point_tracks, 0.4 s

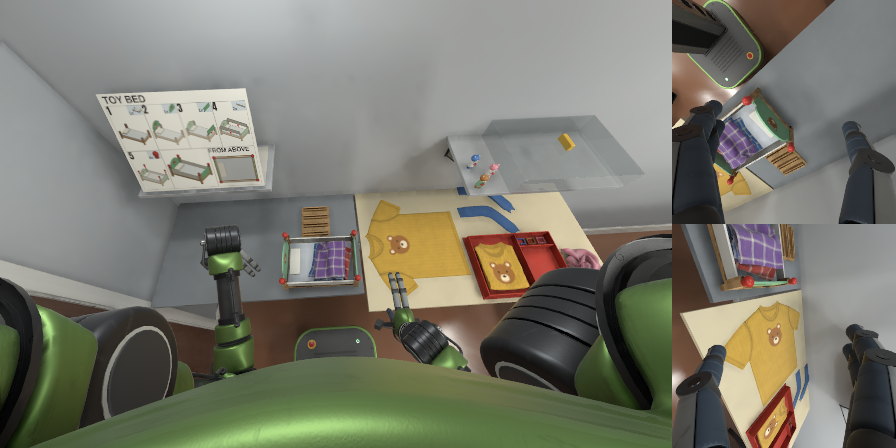R 179 227 770, -9 -45 89, 1 -89 -45, 126, tips 0 -75 146, 12 74 146, -12 74 147. L -321 111 810, 4 49 87, -76 -55 35, 126, tips 0 76 145, 12 -74 146, -12 -74 146. Base. Camera 1063, 0 -47 -88
0: (403.9, 325.4, 0.663)
1: (388.6, 311.0, 0.803)
2: (393.7, 276.2, 0.737)
3: (0.000, -0.075, 0.146)
4: (0.012, 0.074, 0.146)
5: (-0.012, 0.074, 0.147)
10: (223.5, 240.9, 0.706)
11: (226.2, 243.6, 0.835)
12: (253.2, 269.6, 0.785)
13: (0.000, 0.076, 0.145)
14: (0.012, -0.074, 0.146)
15: (-0.012, -0.074, 0.146)
base: (0.000, 0.000, 0.000)

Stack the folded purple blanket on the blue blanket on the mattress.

0: (408.5, 326.6, 0.655)
1: (392.3, 312.0, 0.794)
2: (397.9, 276.7, 0.729)
3: (0.000, -0.075, 0.145)
10: (212.6, 244.7, 0.697)
11: (216.4, 248.0, 0.825)
12: (245.1, 272.5, 0.776)
13: (0.000, 0.075, 0.145)
14: (0.012, -0.073, 0.146)
15: (-0.012, -0.074, 0.147)
